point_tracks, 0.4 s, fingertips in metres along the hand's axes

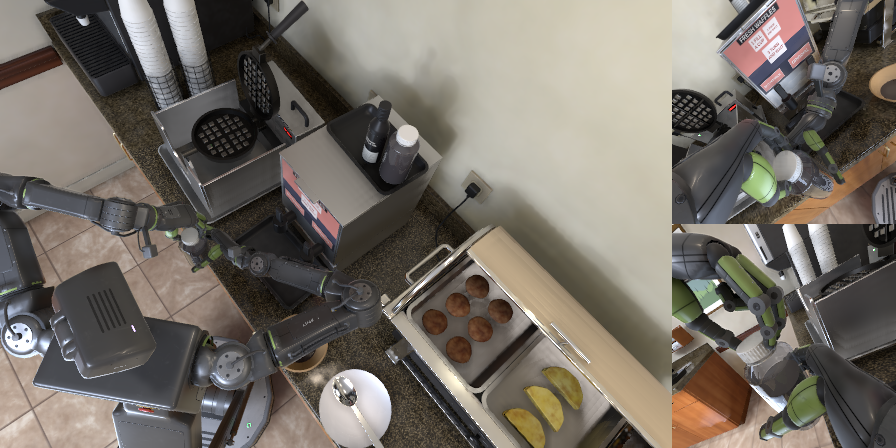R -401 75 1178, -92 33 20, -24 -89 38, 95, tips 15 -8 124, 21 102 125, 4 102 125, -13 102 122, -28 100 105. L -383 32 1098, -6 46 89, -84 46 -30, 35, tips 3 -22 123, 25 -70 125, 7 -73 125, -10 -43 56, -22 -41 51. Camera 1285, 9 -44 -90
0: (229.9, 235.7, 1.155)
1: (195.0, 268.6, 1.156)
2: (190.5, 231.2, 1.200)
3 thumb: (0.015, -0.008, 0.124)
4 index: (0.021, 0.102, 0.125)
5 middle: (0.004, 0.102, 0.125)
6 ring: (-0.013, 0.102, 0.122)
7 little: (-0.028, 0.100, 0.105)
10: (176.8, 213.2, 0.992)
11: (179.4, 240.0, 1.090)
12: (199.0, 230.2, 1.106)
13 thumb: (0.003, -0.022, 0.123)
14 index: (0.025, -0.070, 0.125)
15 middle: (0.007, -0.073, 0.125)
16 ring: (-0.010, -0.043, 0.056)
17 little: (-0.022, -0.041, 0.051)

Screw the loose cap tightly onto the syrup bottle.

0: (230.0, 235.2, 1.153)
1: (195.0, 268.1, 1.155)
2: (190.6, 230.9, 1.199)
3 thumb: (0.016, -0.009, 0.124)
7 little: (-0.028, 0.101, 0.105)
10: (176.9, 212.8, 0.989)
11: (181.9, 238.4, 1.089)
12: (196.7, 230.9, 1.102)
13 thumb: (0.020, -0.062, 0.108)
14 index: (0.021, -0.051, 0.119)
15 middle: (0.005, -0.050, 0.115)
16 ring: (-0.011, -0.043, 0.056)
